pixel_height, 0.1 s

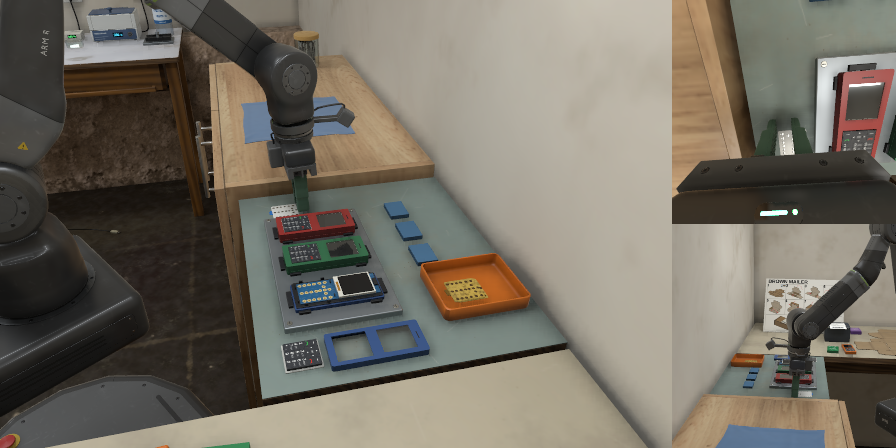R -65 457 769, 5 100 1, 23 0 -97, 20. Camera 469, -1 55 83, 100 1 0

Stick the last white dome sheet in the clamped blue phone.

R296200011500500500500
